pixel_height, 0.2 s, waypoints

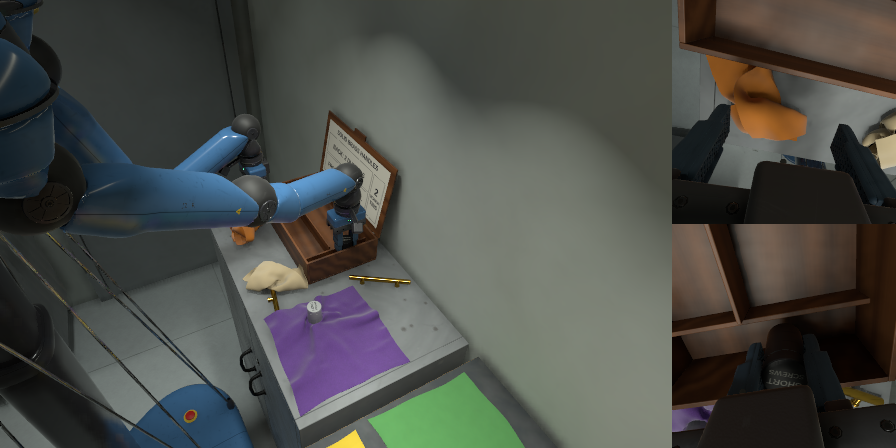R 27 805 858, -1 100 0, 89 1 46, 35. L -235 743 997, 0 100 0, 50 0 -87, 94. Base. Camera 880, 0 65 76, 100 0 0

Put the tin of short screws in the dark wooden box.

R344247060501500499492 L256196137 B500500500
